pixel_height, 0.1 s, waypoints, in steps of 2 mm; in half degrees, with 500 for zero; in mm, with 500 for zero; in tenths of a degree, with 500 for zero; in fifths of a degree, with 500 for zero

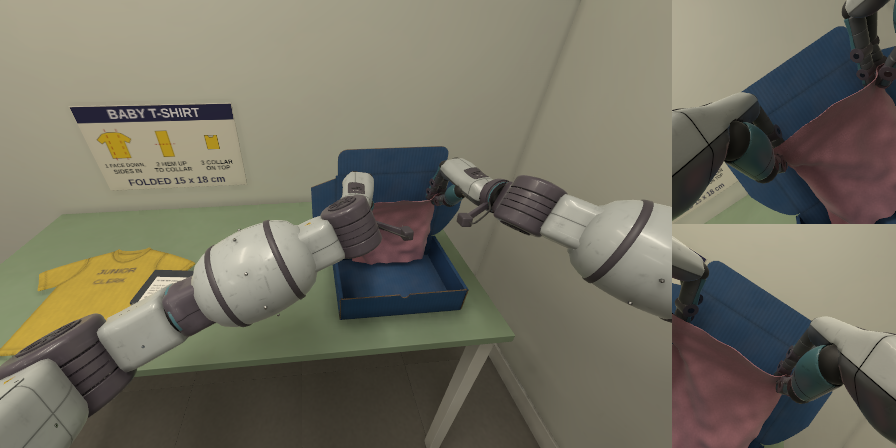R 247 359 634, -15 79 60, -19 -62 77, 0, tips 21 50 153, 31 64 155, 5 57 152. L 55 382 617, 2 79 61, -4 61 -79, 0, tips 13 -51 151, 30 -54 152, 6 -66 156. Base. Head -5 35. Camera 1381, 0 57 82, 100 0 0

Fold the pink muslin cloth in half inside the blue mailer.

R434197509500500500500t504531486i497477490m502495496 L357209497500500500500t512475490i498513493m501514493 B500501500 E498501
